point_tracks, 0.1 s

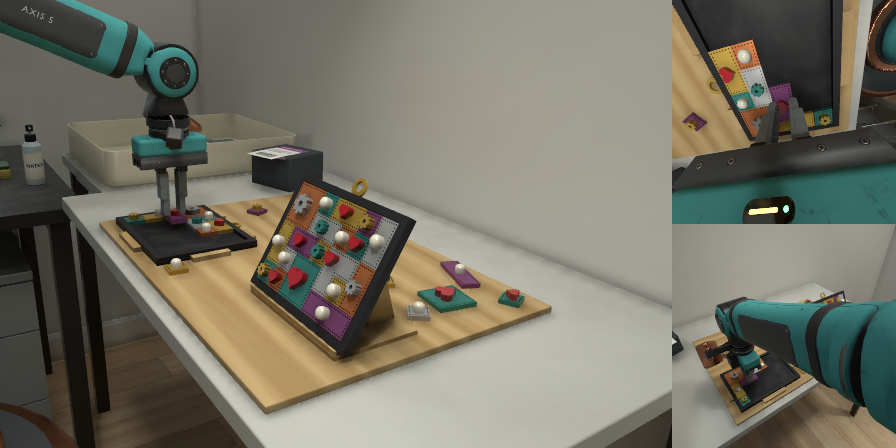R -274 -29 1022, -3 95 32, -83 15 -53, 15. Camera 354, 3 -95 -32
0: (168.2, 135.0, 0.983)
1: (182.3, 204.4, 1.031)
2: (162.0, 207.3, 1.012)

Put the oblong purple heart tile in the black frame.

0: (168.3, 138.7, 0.985)
1: (178.1, 208.4, 1.029)
2: (166.6, 210.1, 1.018)
